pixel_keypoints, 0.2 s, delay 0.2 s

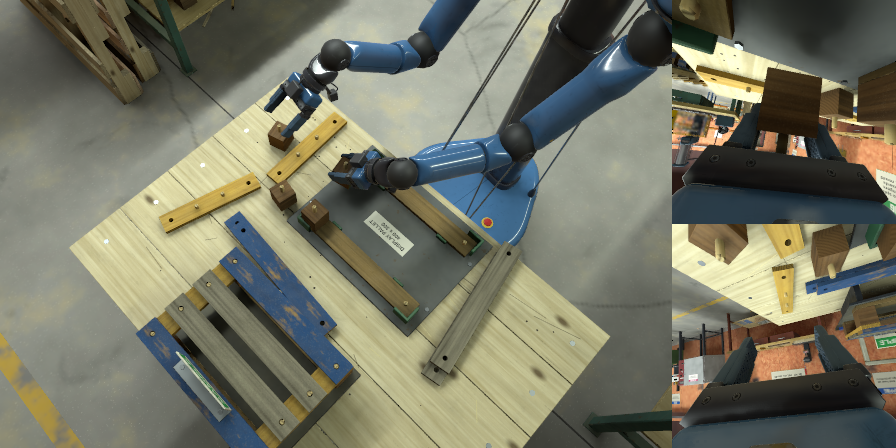R -150 -271 1329, -67 63 40, 53 78 -34, 81. L 12 -155 1402, -67 -15 73, -53 78 -33, 57. Base. Camera 1328, 0 -39 -92

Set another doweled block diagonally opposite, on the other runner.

R472294500 L555448479515471473521439473 B500500500
